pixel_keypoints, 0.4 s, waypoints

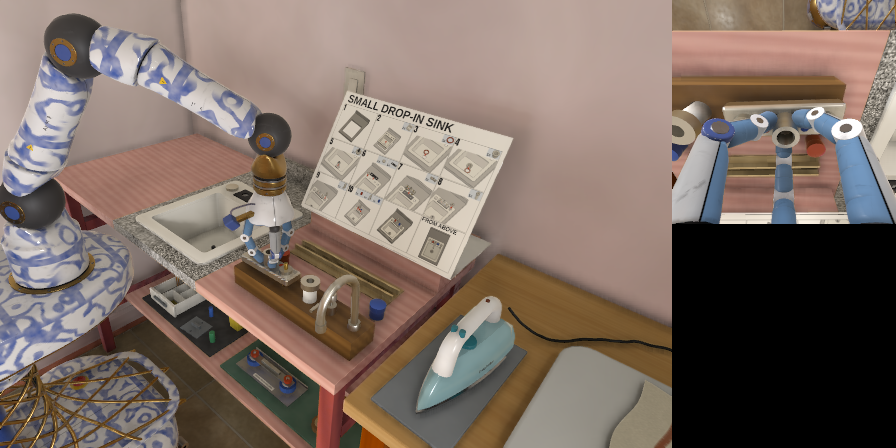R -130 65 911, -7 86 51, -33 -50 80, 19, tips 0 -16 146, 16 9 146, -16 9 146. Base. Camera 1340, 6 -86 -51

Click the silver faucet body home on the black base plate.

R429425498433513504432503492t500520488i472485481m529484479 B500500500
